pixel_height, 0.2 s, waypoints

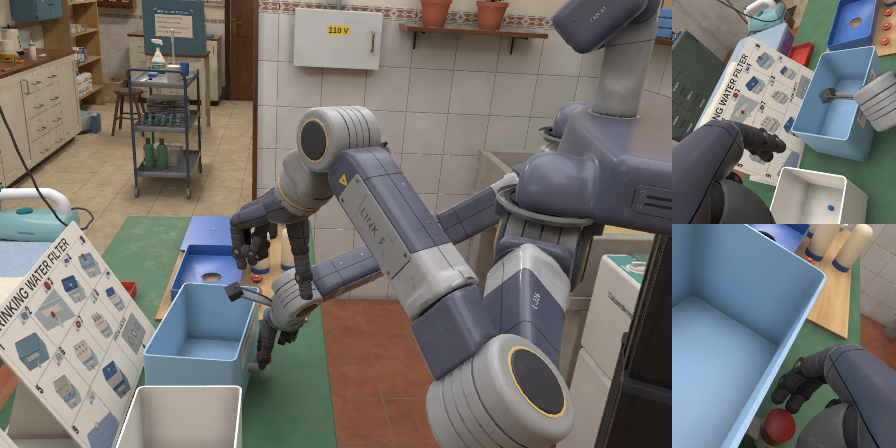R -100 673 990, -21 98 -1, -4 0 100, 37, tips 15 21 124, 24 73 125, 6 73 125, -10 41 61, -22 40 55. L -59 354 704, 0 100 0, 71 0 -70, 96, tips 15 12 123, 24 -105 124, 6 -106 125, -10 -40 66, -22 -39 60. Base. Camera 740, 2 37 93, 100 -6 0

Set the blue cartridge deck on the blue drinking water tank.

R264348077500498500492t500505500i500496500m500496500r500499505l501499504 L274273386t500500500i500500500m500500500r500500500l500500500 B500500500
